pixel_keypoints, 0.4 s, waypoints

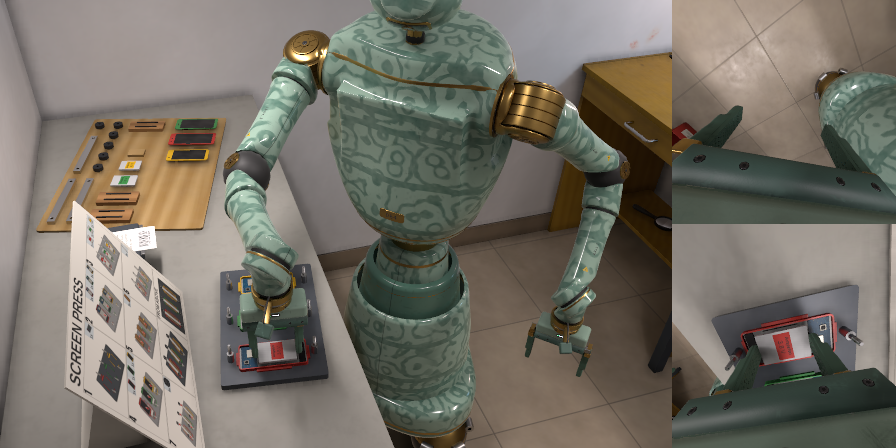R -107 222 1192, 0 79 62, -99 9 -12, 67. L 515 323 1565, 0 79 61, -87 -30 38, 110. Base. Camera 1744, 0 -79 -61

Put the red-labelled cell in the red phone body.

R437613503463680502418688503 L726649500 B500500500
